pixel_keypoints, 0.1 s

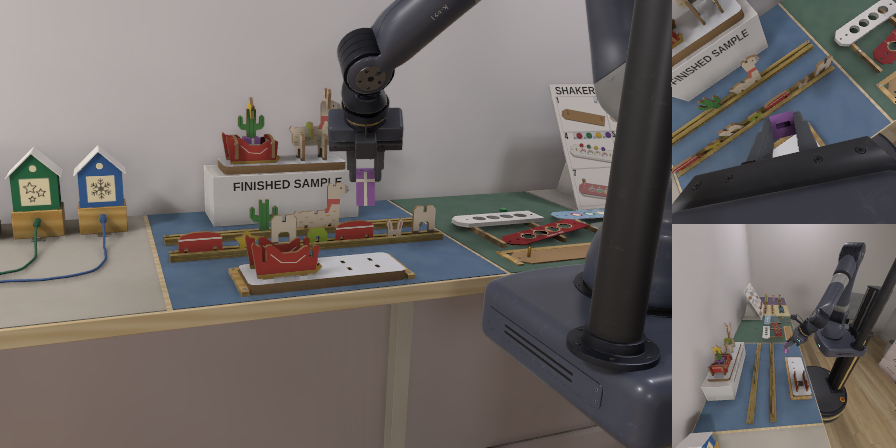R 48 -84 1074, 3 62 78, 100 -2 -3, 29. Base. Camera 371, 3 -96 -28

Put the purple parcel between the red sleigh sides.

R508343464496426466508426469 B500500500
